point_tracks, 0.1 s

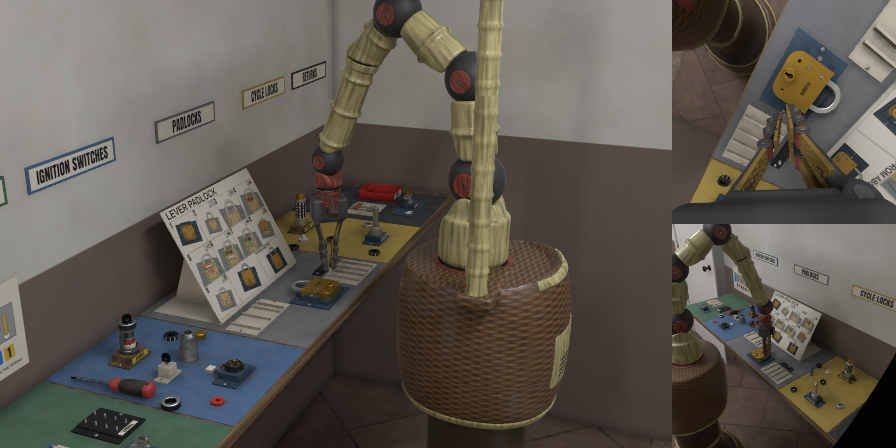R -17 99 2161, 1 94 34, -98 8 -19, 8. Base. Camera 892, 0 -94 -34
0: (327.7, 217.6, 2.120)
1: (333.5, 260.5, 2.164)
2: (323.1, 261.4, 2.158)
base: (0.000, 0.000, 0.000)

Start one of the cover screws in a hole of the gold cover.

0: (330.3, 221.5, 2.099)
1: (335.9, 265.4, 2.138)
2: (326.1, 265.4, 2.139)
